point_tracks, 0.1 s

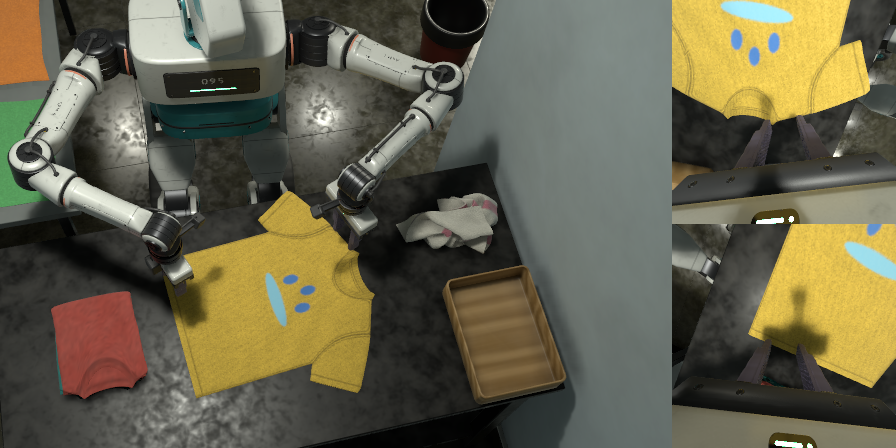R -359 125 1933, -8 42 90, 58 76 -31, 47. L 23 25 1994, -7 43 90, -58 -76 31, 47. Base. Camera 1882, 7 -43 -90
0: (167.7, 258.4, 1.824)
1: (165.2, 267.7, 1.943)
2: (180.9, 291.3, 1.922)
10: (349.4, 211.1, 1.886)
11: (336.5, 223.0, 2.004)
12: (353.5, 245.3, 1.984)
base: (0.000, 0.000, 0.000)

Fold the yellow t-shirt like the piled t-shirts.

0: (167.8, 260.8, 1.835)
1: (167.2, 268.9, 1.955)
2: (179.0, 294.3, 1.932)
10: (346.6, 212.9, 1.902)
11: (335.7, 223.7, 2.022)
12: (349.1, 247.7, 1.999)
